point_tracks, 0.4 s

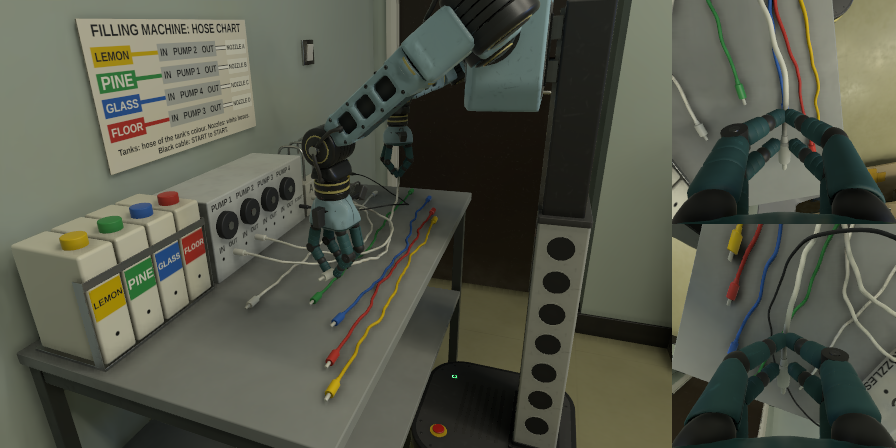R 182 -156 1418, 5 95 31, -100 7 -7, 0, tips 19 -3 130, 19 6 132, -19 11 130, -19 -12 130. L 4 73 863, 7 91 41, 78 20 -59, 0, tips 19 6 131, 19 -4 131, -19 -11 131, -19 12 130. Base. Camera 501, -5 -93 -37
0: (396.5, 129.2, 1.381)
1: (400.1, 170.0, 1.419)
2: (393.4, 170.4, 1.418)
3: (0.019, -0.003, 0.130)
4: (0.019, 0.006, 0.132)
5: (-0.019, 0.011, 0.130)
6: (-0.019, -0.012, 0.130)
10: (332.3, 201.3, 0.814)
11: (341.5, 264.8, 0.857)
12: (332.8, 262.0, 0.869)
13: (0.019, 0.006, 0.131)
14: (0.019, -0.004, 0.131)
15: (-0.019, -0.011, 0.131)
16: (-0.019, 0.012, 0.130)
base: (0.000, 0.000, 0.000)

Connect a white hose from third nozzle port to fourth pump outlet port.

0: (379.0, 128.1, 1.398)
1: (383.3, 168.2, 1.439)
2: (377.0, 168.9, 1.434)
3: (0.019, 0.029, 0.106)
4: (0.019, -0.039, 0.089)
5: (-0.019, -0.032, 0.094)
6: (-0.019, 0.031, 0.094)
10: (290.6, 184.7, 0.904)
11: (300.7, 243.5, 0.944)
12: (295.5, 240.3, 0.960)
13: (0.019, -0.027, 0.106)
14: (0.019, 0.040, 0.088)
15: (-0.019, 0.033, 0.093)
16: (-0.019, -0.032, 0.094)
